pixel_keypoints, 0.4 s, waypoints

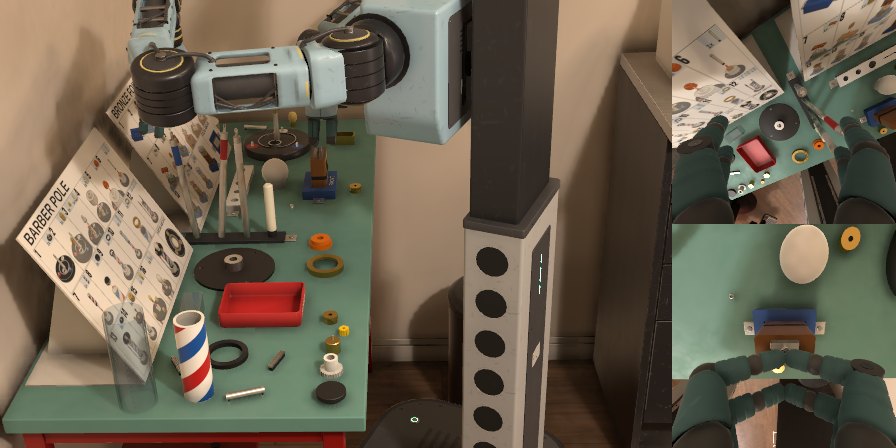R -24 -160 2038, 5 88 47, 5 -47 88, 0, tips 19 -6 109, 19 8 109, -19 6 108, -19 -6 108. L -288 -193 1733, 5 88 47, 54 -42 73, 112, tips 19 66 131, 19 -66 131, -19 -66 131, -19 66 131. Base. Camera 906, -5 -88 -47

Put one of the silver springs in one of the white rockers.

R484311502t500503498i500494495m500496498r500504498 L331243500364321500315357500i500500500r500500500
